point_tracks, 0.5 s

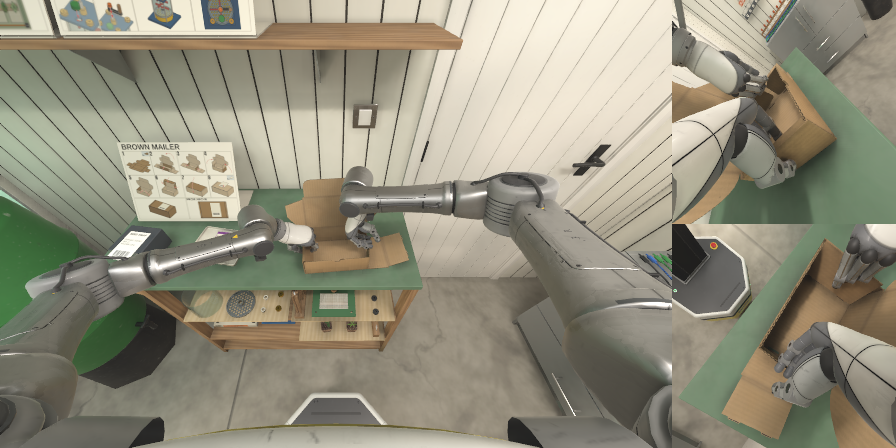R 122 58 769, 69 49 53, -72 49 49, 14, tips 16 35 134, 25 66 136, 7 66 135, -11 66 132. L -103 91 794, 3 46 89, -99 12 -3, 11, tips 16 -33 132, 17 -71 135, 7 -49 67, -11 -46 61. Base. Head 0 48. Camera 695, 0 -67 -74
0: (347.8, 222.7, 0.706)
1: (375.8, 238.0, 0.761)
2: (367.6, 242.6, 0.778)
3: (0.016, 0.035, 0.134)
4: (0.025, 0.066, 0.136)
5: (0.007, 0.066, 0.135)
6: (-0.011, 0.066, 0.132)
10: (299.2, 234.9, 0.688)
11: (300.7, 250.0, 0.794)
12: (309.7, 248.9, 0.795)
13: (0.016, -0.033, 0.132)
14: (0.017, -0.071, 0.135)
15: (0.007, -0.049, 0.067)
16: (-0.011, -0.046, 0.061)
base: (0.000, 0.000, 0.000)
head: (0.000, 0.837)

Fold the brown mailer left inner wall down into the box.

0: (347.8, 223.8, 0.708)
1: (376.4, 238.6, 0.762)
2: (367.1, 243.9, 0.781)
3: (0.016, 0.035, 0.135)
4: (0.026, 0.076, 0.137)
6: (-0.012, 0.071, 0.133)
10: (301.8, 234.9, 0.689)
11: (299.2, 250.1, 0.793)
12: (311.5, 249.0, 0.796)
13: (0.015, -0.026, 0.134)
14: (0.017, -0.080, 0.135)
15: (0.006, -0.048, 0.085)
16: (-0.011, -0.044, 0.070)
